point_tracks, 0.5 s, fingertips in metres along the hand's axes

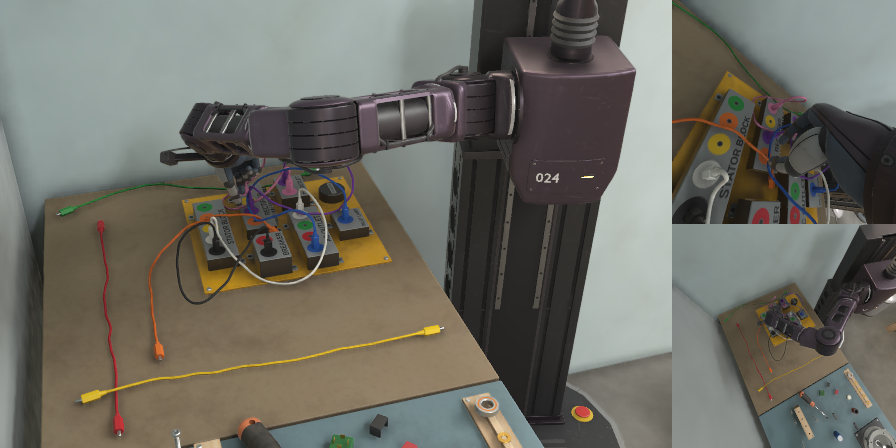R -166 -52 1443, 19 82 53, 10 -56 82, 11, tips 12 23 105, 13 56 105, 5 37 63, -9 34 55, -18 33 50. Base. Camera 829, -1 -84 -55
0: (220.3, 131.2, 1.379)
1: (236.7, 197.5, 1.430)
2: (240.3, 188.1, 1.456)
3 thumb: (0.012, 0.023, 0.105)
4 index: (0.013, 0.056, 0.105)
5 middle: (0.005, 0.037, 0.063)
6 ring: (-0.009, 0.034, 0.055)
7 little: (-0.018, 0.033, 0.050)
base: (0.000, 0.000, 0.000)

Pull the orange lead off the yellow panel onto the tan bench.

0: (221.9, 147.5, 1.397)
1: (237.6, 212.4, 1.448)
2: (241.0, 202.9, 1.473)
3 thumb: (0.012, 0.023, 0.104)
7 little: (-0.017, 0.033, 0.049)
